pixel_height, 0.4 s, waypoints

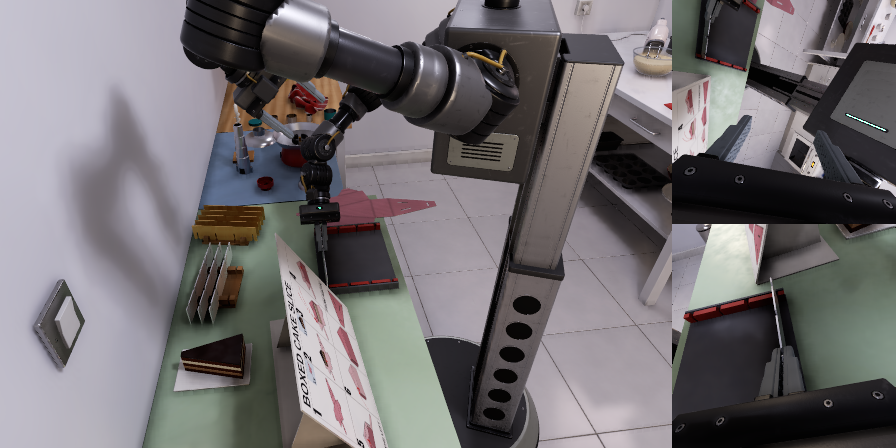R -60 804 999, 8 67 -74, -99 -1 -11, 2. L -73 344 828, 69 71 16, 69 -70 16, 80. Base. Camera 851, -2 59 81, 100 3 0

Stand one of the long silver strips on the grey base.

R322246046500500500512 L302113507 B500500500
